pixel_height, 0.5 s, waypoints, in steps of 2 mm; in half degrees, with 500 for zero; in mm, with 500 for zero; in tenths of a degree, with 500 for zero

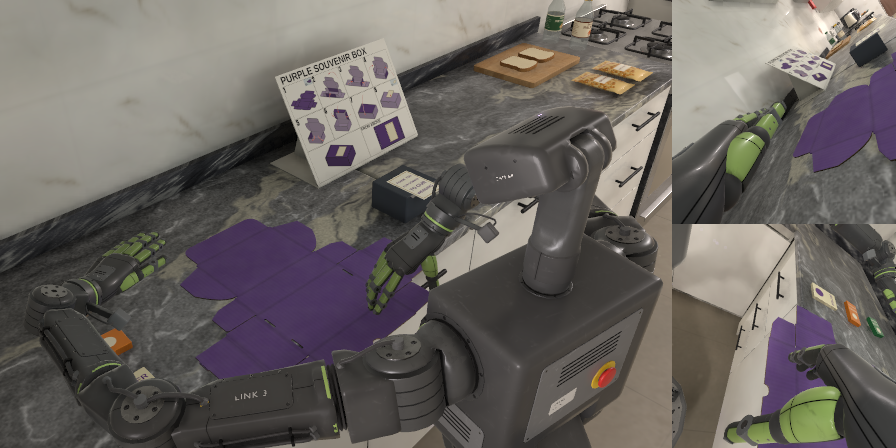R 133 752 856, 1 100 0, -90 1 -44, 94, tips 49 9 124, 22 118 119, 3 117 124, -13 112 120, -29 105 102. L -359 760 881, 17 85 50, -28 52 -80, 29, tips 56 -103 75, 26 -142 100, 4 -153 102, -18 -145 98, -40 -120 88. Base. Camera 1759, 0 57 82, 100 0 0

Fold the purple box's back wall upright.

R408296504500500500435t507595451i505526479m501536479r495533478l489517484 L141290499500500500499t501500499i500500498m500500500r500500500l500498498 B500500500
